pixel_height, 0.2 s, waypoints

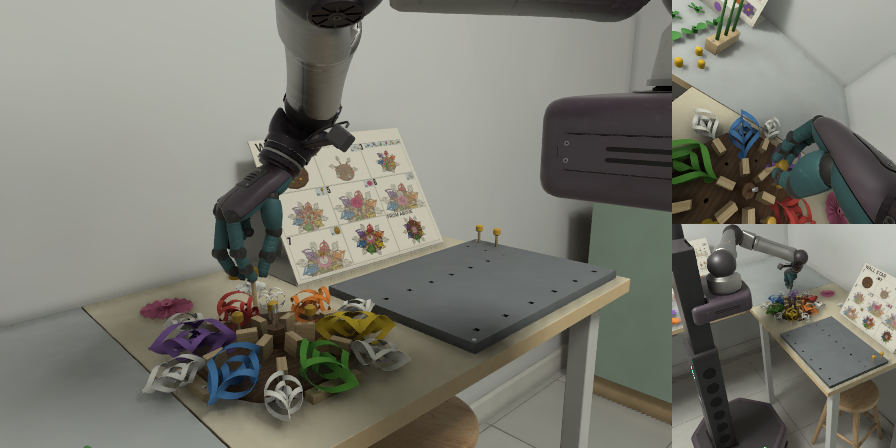R -114 223 670, 1 100 0, -81 1 -59, 6, tips 15 36 124, 24 54 125, 5 59 125, -10 43 56, -22 42 51. Base. Camera 339, -1 24 97, 100 3 0

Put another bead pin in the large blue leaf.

R237304076500492501494t500512496i499496498m501493497r500500500l501499501 B500499500
